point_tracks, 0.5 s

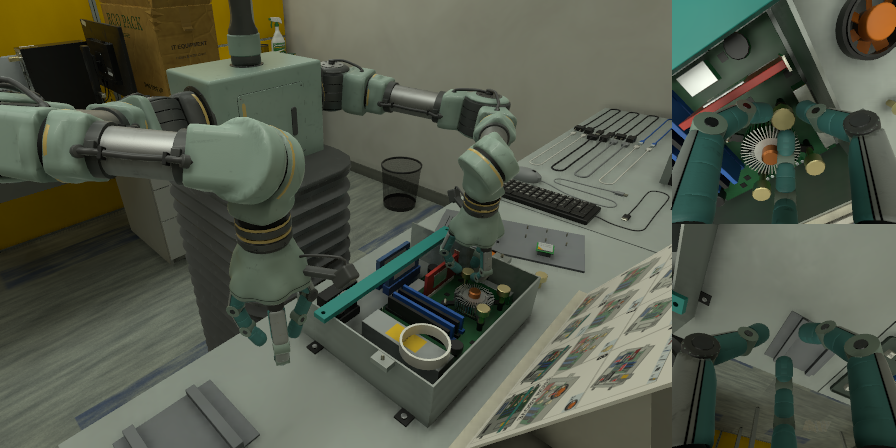R -73 144 549, 2 86 51, -71 38 -59, 32, tips 0 -24 146, 21 12 147, -21 12 147. L 259 86 854, 7 76 64, 70 -49 51, 25, tips 0 21 147, 16 -11 146, -18 -8 146. Base. Camera 587, -2 -86 -51
0: (267.2, 259.9, 0.487)
1: (293.0, 327.1, 0.564)
2: (260.2, 349.1, 0.534)
3: (0.000, -0.024, 0.146)
4: (0.021, 0.012, 0.147)
5: (-0.021, 0.012, 0.147)
10: (476.6, 219.9, 0.777)
11: (474.1, 260.9, 0.866)
12: (461.5, 273.3, 0.843)
13: (0.000, 0.021, 0.147)
14: (0.016, -0.011, 0.146)
15: (-0.018, -0.008, 0.146)
base: (0.000, 0.000, 0.000)

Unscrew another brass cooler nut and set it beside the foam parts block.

0: (267.3, 260.1, 0.487)
1: (293.1, 327.2, 0.565)
2: (260.0, 349.4, 0.534)
4: (0.020, 0.012, 0.146)
10: (477.0, 219.6, 0.776)
11: (480.0, 269.8, 0.845)
12: (456.7, 263.5, 0.862)
14: (0.017, -0.011, 0.146)
15: (-0.018, -0.009, 0.146)
